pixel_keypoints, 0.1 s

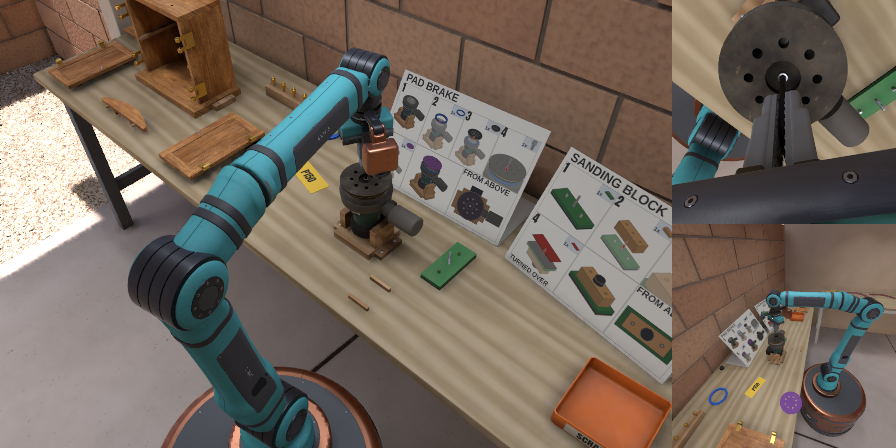R 67 -140 1307, 5 70 71, 97 -21 14, 5. Base. Camera 1084, -5 -70 -71

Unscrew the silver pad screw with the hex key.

R529340501527408499532403502 B500500500
